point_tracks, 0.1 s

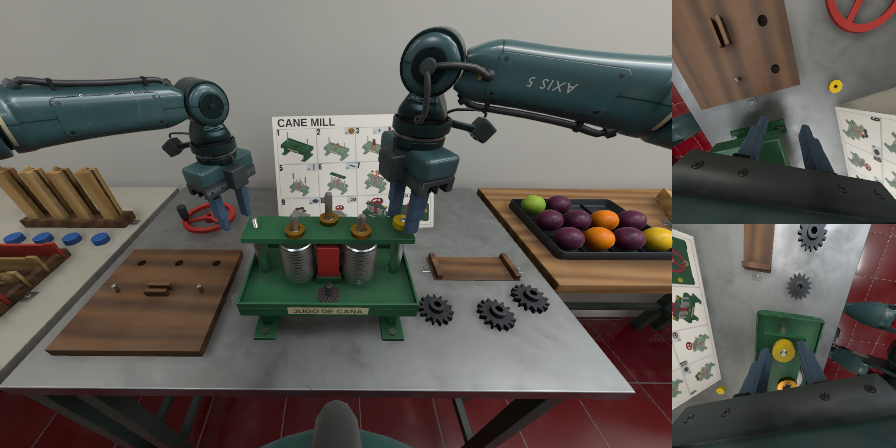R 105 -11 410, 0 79 61, 35 58 -74, 37. L -198 -15 512, 1 80 61, 47 -54 70, 44. Base. Head 0 38. Camera 434, 0 -79 -61
0: (416.5, 141.4, 0.336)
1: (392.5, 206.7, 0.431)
2: (412.2, 226.9, 0.389)
10: (216.9, 157.6, 0.439)
11: (245.6, 207.5, 0.534)
12: (221.5, 224.3, 0.490)
base: (0.000, 0.000, 0.000)
head: (0.002, 0.660)

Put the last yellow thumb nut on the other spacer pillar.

0: (420.9, 127.8, 0.325)
1: (394.5, 198.1, 0.419)
2: (416.6, 217.5, 0.378)
10: (234.2, 159.5, 0.459)
11: (257.0, 206.6, 0.556)
12: (238.6, 223.8, 0.509)
head: (0.000, 0.660)
